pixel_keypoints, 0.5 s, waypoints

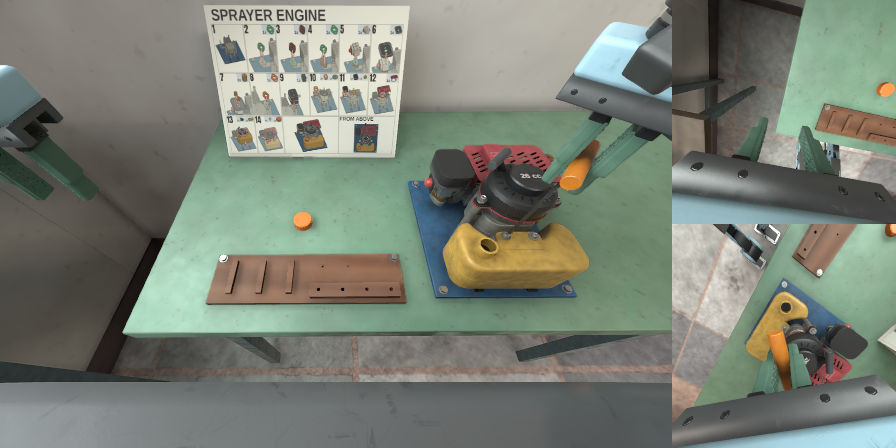R 252 -52 269, 0 58 81, -73 -55 40, 15. L -320 -42 288, -1 58 81, 100 1 0, 44. Base. Head 0 54. Camera 397, 0 -58 -81

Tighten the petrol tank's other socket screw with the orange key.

R858234494737423530722430465 L112280498 B500500500
